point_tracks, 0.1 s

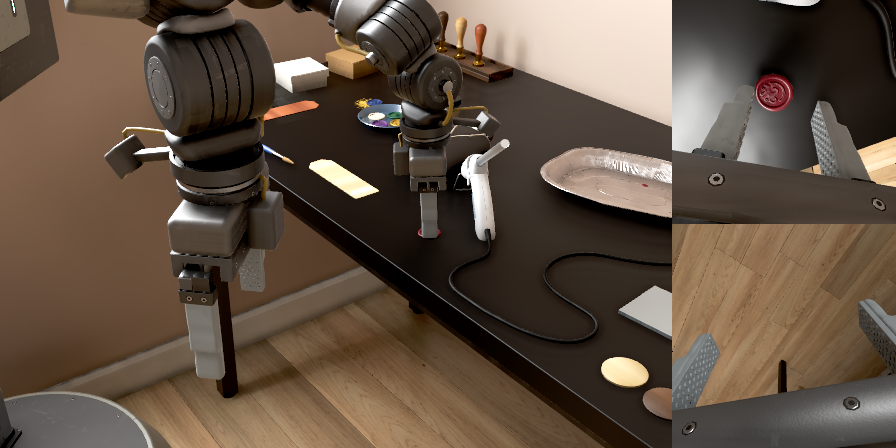R -85 77 699, 2 87 50, 19 -49 85, 110. L 131 -7 1186, 8 87 49, -7 50 -86, 47. Camera 614, -2 -87 -50
0: (219.3, 187.2, 0.639)
1: (207.1, 365.9, 0.643)
2: (252.9, 273.4, 0.754)
10: (425.7, 139.7, 1.127)
11: (428.7, 229.8, 1.157)
12: (427.5, 206.4, 1.215)

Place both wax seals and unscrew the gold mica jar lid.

0: (219.1, 187.4, 0.639)
1: (206.9, 366.1, 0.643)
2: (252.8, 273.6, 0.754)
10: (430.8, 136.1, 1.143)
11: (438.0, 224.7, 1.173)
12: (434.0, 201.7, 1.231)
